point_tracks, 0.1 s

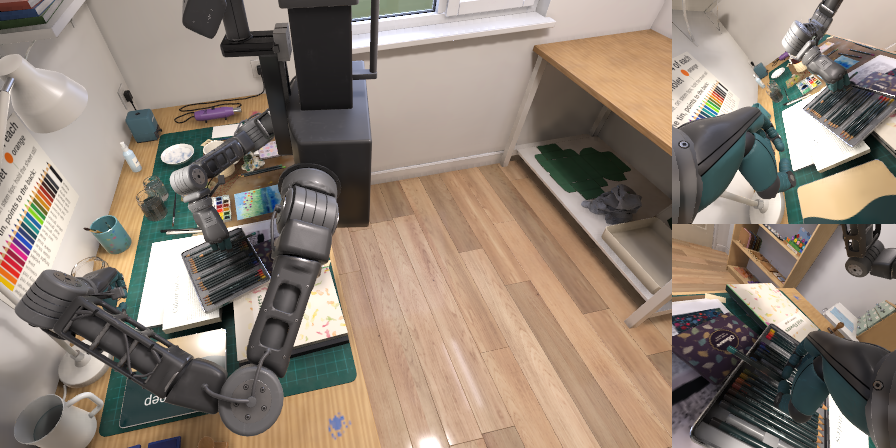R -322 69 1088, 4 66 75, 51 63 -58, 0, tips 18 35 106, 19 54 108, 6 45 62, -10 42 56. L -459 172 803, 6 67 74, 34 69 -64, 5, tips 18 -32 106, 18 -62 108, 6 -43 74, -10 -40 66. Base. Camera 1678, -5 -67 -75
0: (213.7, 219.4, 0.997)
1: (224.4, 244.3, 1.093)
2: (226.7, 248.9, 1.082)
3: (0.018, 0.035, 0.106)
4: (0.019, 0.054, 0.108)
5: (0.006, 0.045, 0.062)
6: (-0.010, 0.042, 0.056)
10: (93.2, 271.0, 0.713)
11: (123.5, 307.3, 0.795)
12: (123.8, 297.7, 0.811)
13: (0.018, -0.032, 0.106)
14: (0.018, -0.062, 0.108)
15: (0.006, -0.043, 0.074)
16: (-0.010, -0.040, 0.066)
base: (0.000, 0.000, 0.000)

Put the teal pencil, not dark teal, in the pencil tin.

0: (209.2, 230.2, 0.971)
1: (220.4, 255.1, 1.066)
2: (222.8, 259.8, 1.054)
3: (0.019, 0.041, 0.103)
4: (0.020, 0.049, 0.104)
10: (93.3, 271.1, 0.713)
11: (123.5, 307.4, 0.795)
12: (123.9, 297.7, 0.811)
13: (0.018, -0.031, 0.106)
